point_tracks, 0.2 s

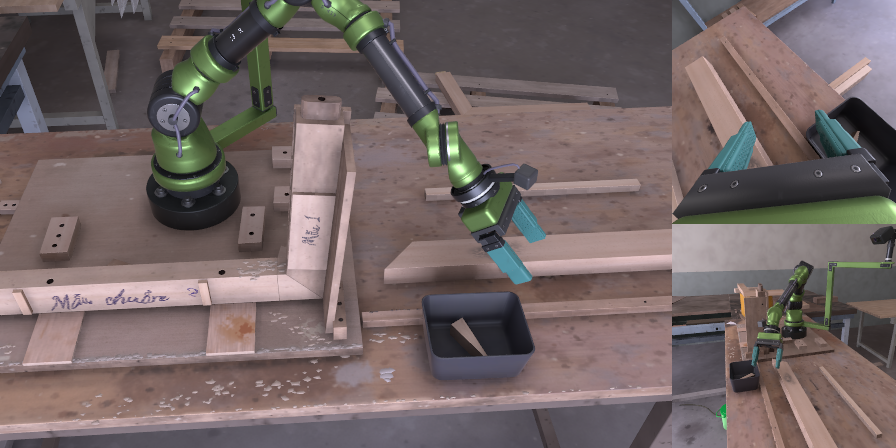R 288 45 1007, 63 72 30, -42 63 -65, 84. Camera 834, -1 -73 -68
0: (481.4, 194.4, 0.971)
1: (533.7, 230.9, 1.041)
2: (517.8, 276.3, 0.973)

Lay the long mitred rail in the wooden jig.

0: (491.1, 188.4, 0.990)
1: (540.7, 214.6, 1.071)
2: (537.1, 265.0, 0.992)
